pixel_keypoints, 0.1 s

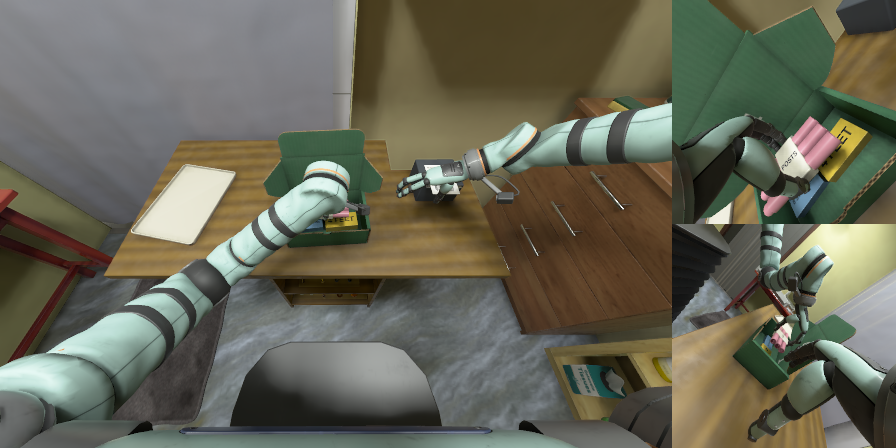R 200 -66 542, -26 44 86, -97 -16 -21, 81, tips 13 -10 103, 18 89 104, 3 89 105. L -27 -45 571, -11 53 84, 1 85 -53, 49, tips 13 -9 105, 18 -70 106, 3 -70 105. Base. Head 0 48. Camera 1317, 0 -53 -85

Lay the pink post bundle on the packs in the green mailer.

R616409499t500500500i500501500m500501500 L498433556493492556494467539t500492500i500504500m500504499 B500500500
